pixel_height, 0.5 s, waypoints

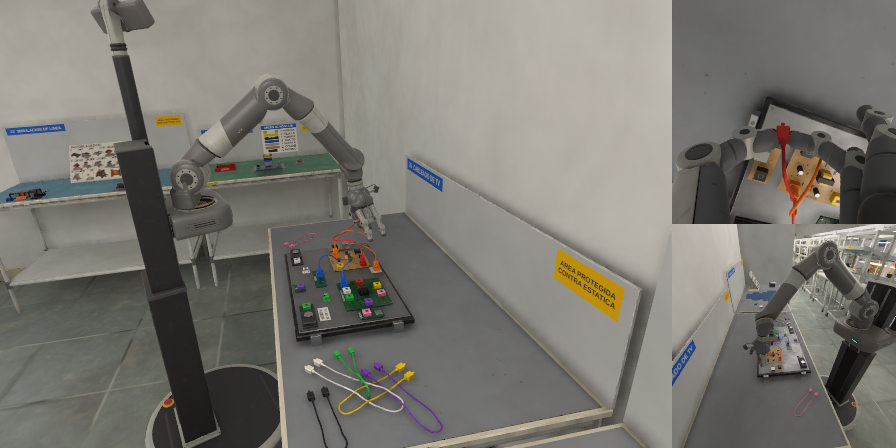R 71 625 1549, 13 99 2, 47 -4 -88, 9, tips 0 -18 157, 30 97 175, 0 14 159, -30 99 175. Base. Camera 739, -2 36 93, 100 6 0

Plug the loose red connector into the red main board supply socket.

R365204227495526511491t500521485i500498501m500466474r500497501 B500500500
